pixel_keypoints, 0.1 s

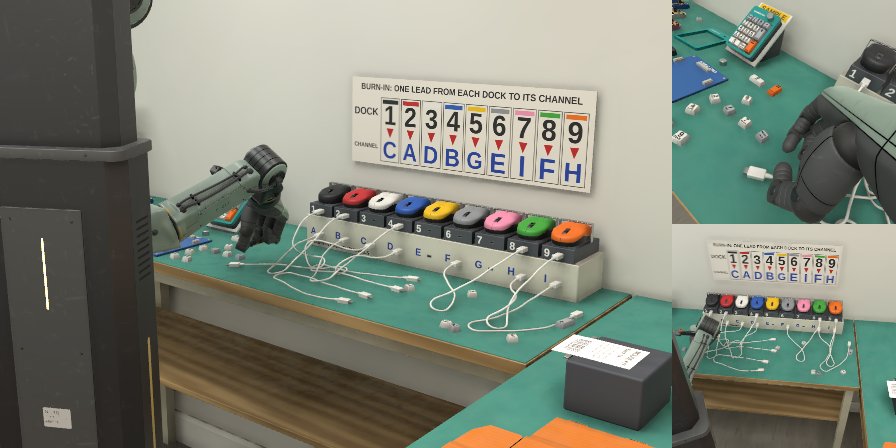R -191 55 1896, -33 88 35, 34 -23 91, 6, tips 22 39 128, 24 75 131, 8 52 89, -13 48 80. Base. Camera 552, 0 -97 -24

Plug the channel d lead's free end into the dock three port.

R426465499407541496412536499t500500500i500500500m500500500r500500500 B500500500
